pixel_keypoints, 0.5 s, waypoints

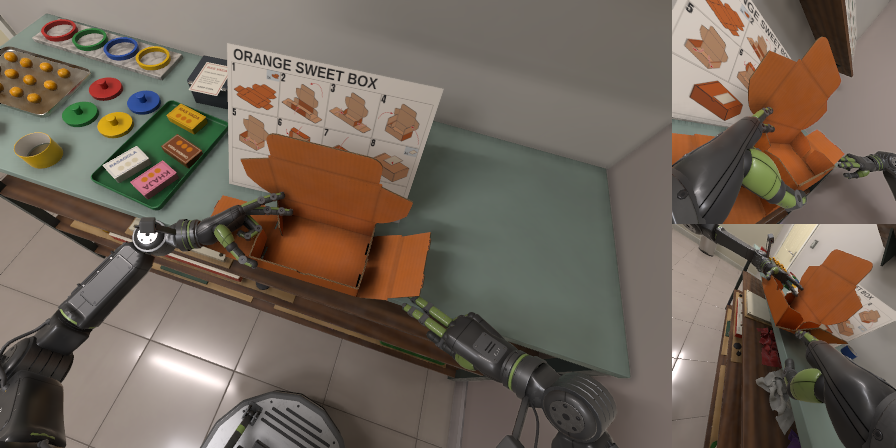R 196 226 595, -21 31 93, -65 -75 10, 61, tips 24 75 101, 27 144 97, 6 159 95, -10 37 59, -21 38 54. L -141 35 631, 86 50 -6, -50 83 -24, 96, tips 16 3 124, 27 -143 97, 3 -126 125, -10 -37 59, -21 -38 54. Base. Camera 1510, 6 -46 -89

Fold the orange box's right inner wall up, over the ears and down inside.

R639629480619661480584626475t500500501i500500500m497498502r500500500l500500500 L383482522415561515447491525t500499500i500499499m483504500r500500500l501500500 B500500500
